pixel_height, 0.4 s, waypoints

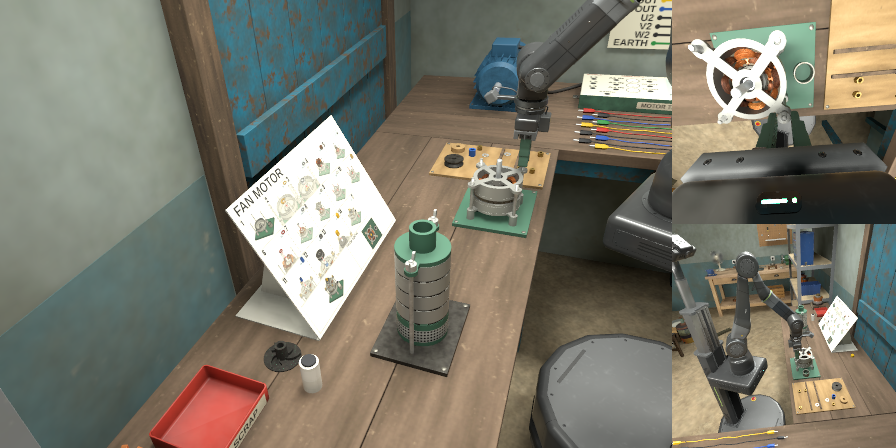R 389 594 1100, 0 100 0, 40 0 91, 19. Base. Camera 726, -5 56 83, 100 9 0

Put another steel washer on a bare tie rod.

R523161123500500500497 B500500500
